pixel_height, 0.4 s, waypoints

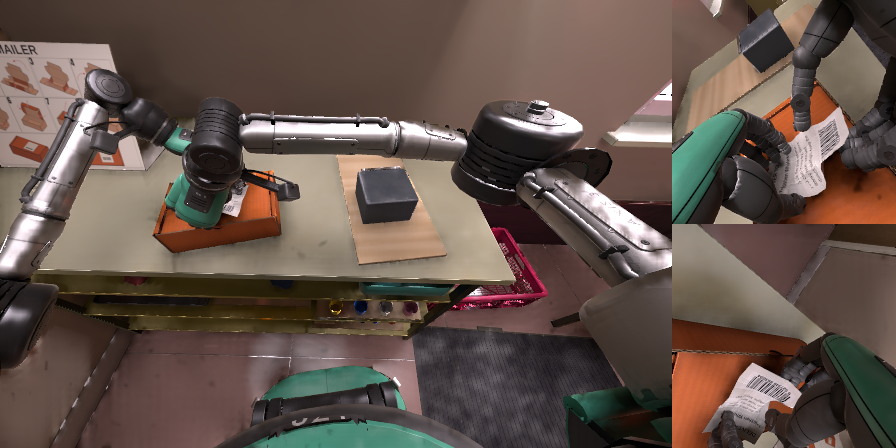R -228 324 304, -33 58 74, -47 58 -66, 27, tips 15 26 124, 19 68 124, 4 68 125, -13 68 122, -28 69 109. L -244 354 366, 1 100 -5, -98 0 -19, 41, tips 15 -20 125, 21 -77 126, 4 -75 125, -13 -75 122, -27 -77 109. Base. Head -7 44. Camera 439, 1 79 61, 100 -2 0

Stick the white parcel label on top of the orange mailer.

R216200113500500499501t500500500i501499502m500501501r500499500l500500500 L223190082499501501501t500500499i500502500m499496502r500500500 B500501500 E502499
